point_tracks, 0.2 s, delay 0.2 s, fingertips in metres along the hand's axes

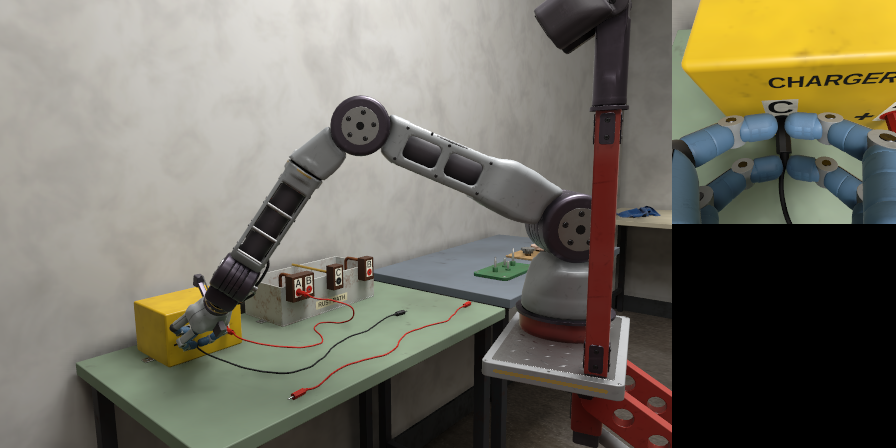R -323 258 1179, -50 61 61, 72 -11 69, 4, tips 18 -12 130, 18 9 130, -18 9 131, -18 -9 131. Base. Camera 481, -3 -99 -15
0: (210.6, 310.5, 1.106)
1: (186.8, 339.1, 1.171)
2: (196.6, 336.3, 1.188)
3 thumb: (0.018, -0.012, 0.130)
4 index: (0.018, 0.009, 0.130)
5 middle: (-0.018, 0.009, 0.131)
6 ring: (-0.018, -0.009, 0.131)
base: (0.000, 0.000, 0.000)

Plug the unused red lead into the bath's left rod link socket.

0: (211.2, 309.8, 1.104)
1: (184.4, 339.2, 1.164)
2: (199.9, 334.8, 1.190)
3 thumb: (0.018, -0.017, 0.131)
4 index: (0.018, 0.017, 0.131)
5 middle: (-0.018, 0.016, 0.131)
6 ring: (-0.018, -0.016, 0.130)
base: (0.000, 0.000, -0.001)
